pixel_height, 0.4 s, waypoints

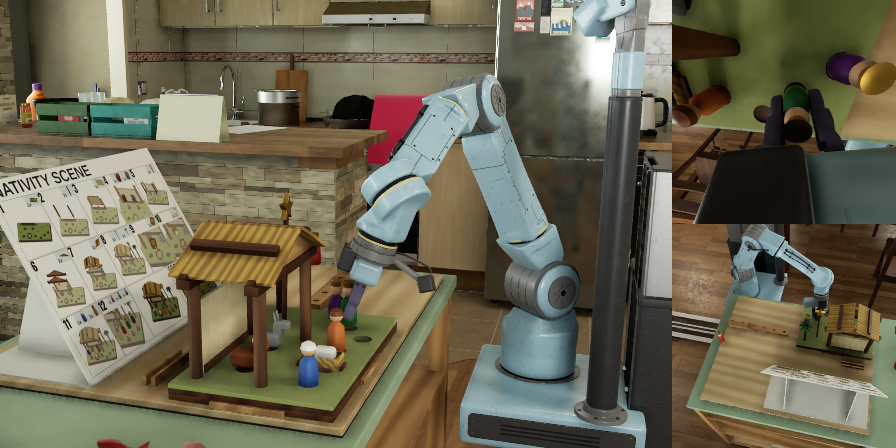R 22 380 1144, -34 94 1, 4 0 100, 24. Base. Camera 446, 0 21 98, 100 0 0

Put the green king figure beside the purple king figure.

R349312062500500500490 B500500500
